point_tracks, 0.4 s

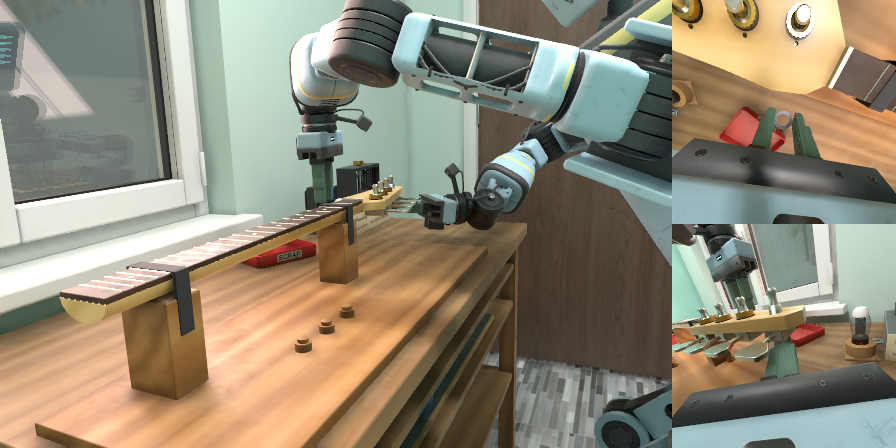R 123 -37 1145, -99 -2 -16, -16 -19 97, 0. L -23 -55 1023, 5 98 19, -37 20 -91, 25. Base. Camera 286, -5 -98 -19
0: (445.5, 207.5, 1.165)
1: (393.6, 206.7, 1.135)
2: (391.1, 205.2, 1.154)
10: (319.2, 131.0, 1.000)
11: (318.4, 196.2, 1.002)
12: (327.4, 192.7, 1.043)
base: (0.000, 0.000, 0.000)

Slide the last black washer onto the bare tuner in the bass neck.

0: (445.7, 206.7, 1.164)
1: (393.8, 205.0, 1.134)
2: (391.3, 203.6, 1.154)
10: (346.8, 111.1, 1.081)
11: (346.6, 171.3, 1.085)
12: (352.8, 169.1, 1.123)
